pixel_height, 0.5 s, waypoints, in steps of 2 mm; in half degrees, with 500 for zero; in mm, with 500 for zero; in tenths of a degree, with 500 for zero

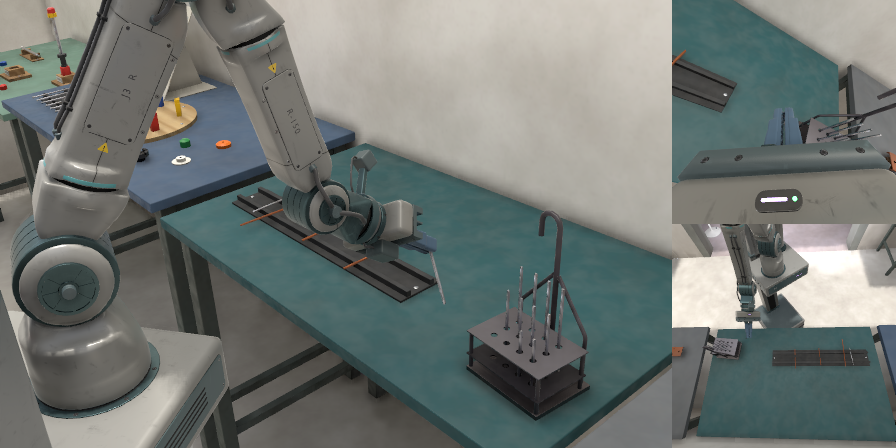R 97 551 971, 68 58 45, 73 -47 -50, 3. Base. Camera 1522, -3 46 89, 100 7 0

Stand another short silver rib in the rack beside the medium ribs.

R472274489552549507497 B500500500
